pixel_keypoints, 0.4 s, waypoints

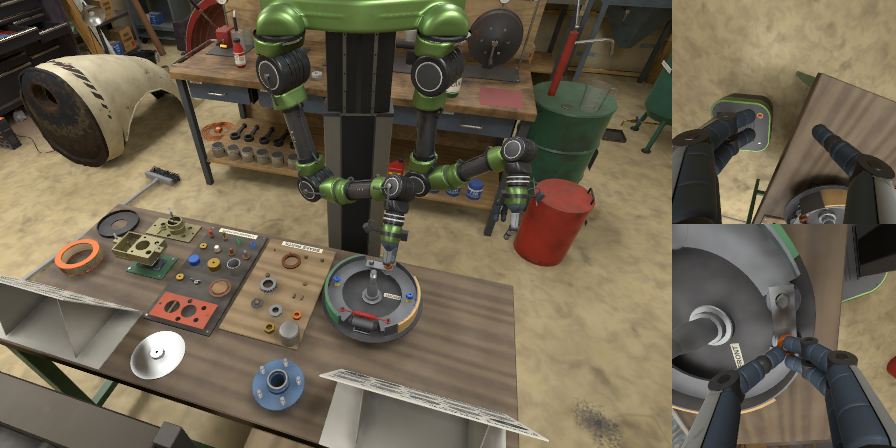R 160 112 1192, 1 74 68, 29 -65 70, 0, tips 0 -7 144, 12 7 146, -12 7 146. L 515 6 1203, 1 74 68, -4 68 -74, 61, tips 0 40 145, 12 -39 147, -12 -39 147. Base. Camera 998, -1 -73 -68

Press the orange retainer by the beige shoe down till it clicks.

R553516509549563506552553511t500496502i500503501m500503501 L677456500669516497662486503t500500500i500500500m500499500 B500500500
